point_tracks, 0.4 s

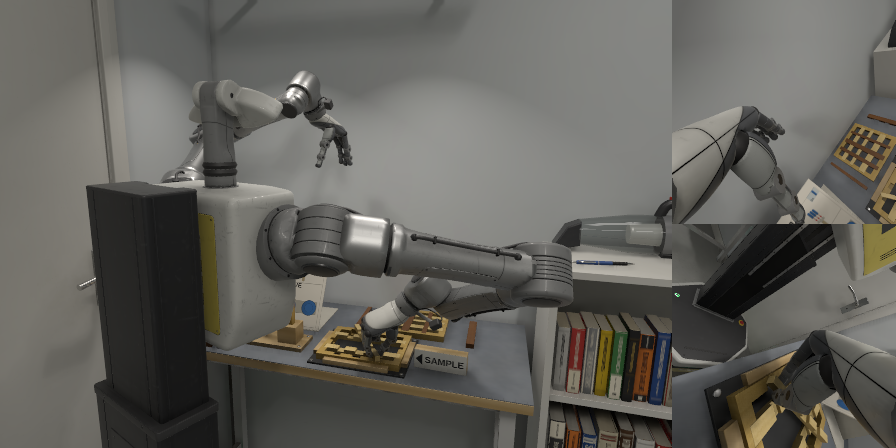R 98 326 1213, -11 82 56, -98 2 -21, 4, tips 16 34 135, 17 61 136, 7 49 68, -11 46 60. L -4 -182 1404, 0 98 20, -65 15 -74, 104, tips 9 10 133, 25 -112 135, 6 -113 135, -11 -113 131. Base. Camera 602, -1 -98 -20
0: (381.0, 317.4, 1.146)
1: (378.0, 350.7, 1.215)
2: (369.0, 351.4, 1.210)
3: (0.016, 0.034, 0.135)
4: (0.017, 0.061, 0.136)
5: (0.007, 0.049, 0.068)
6: (-0.011, 0.046, 0.060)
10: (333.5, 119.6, 1.381)
11: (319.5, 162.4, 1.358)
12: (346.9, 160.1, 1.450)
13: (0.009, 0.010, 0.133)
14: (0.025, -0.112, 0.135)
15: (0.006, -0.113, 0.135)
16: (-0.011, -0.113, 0.131)
base: (0.000, 0.000, 0.000)

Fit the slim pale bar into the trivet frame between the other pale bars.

0: (380.9, 317.9, 1.146)
1: (379.0, 351.1, 1.216)
2: (367.7, 352.0, 1.209)
3: (0.015, 0.030, 0.134)
4: (0.016, 0.068, 0.136)
5: (0.007, 0.049, 0.069)
10: (333.5, 119.5, 1.380)
11: (319.5, 162.4, 1.358)
12: (346.9, 160.1, 1.450)
